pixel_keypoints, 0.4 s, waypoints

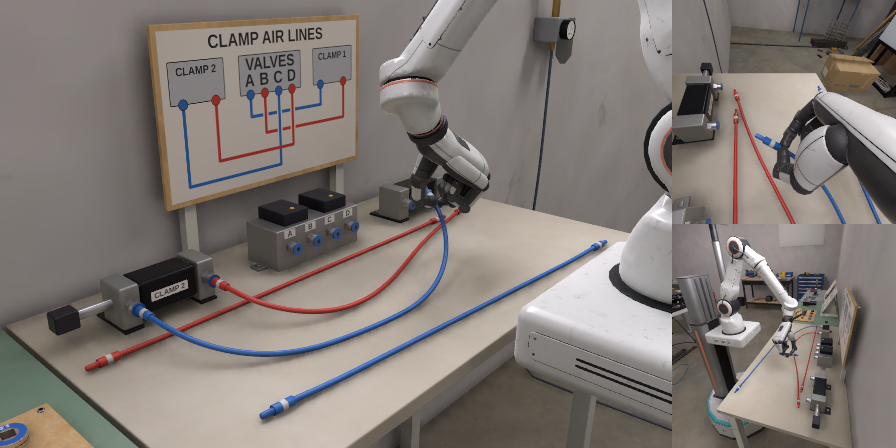R 182 -27 1193, -20 75 63, 96 1 29, 0, tips 25 56 155, 27 75 156, 9 64 89, -14 61 79, -31 60 72. Base. Camera 473, -1 -94 -34

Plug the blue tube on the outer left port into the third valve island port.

R591408478568496469575492475t502522487i503481488m500500500r500500500l501500500 B500500500
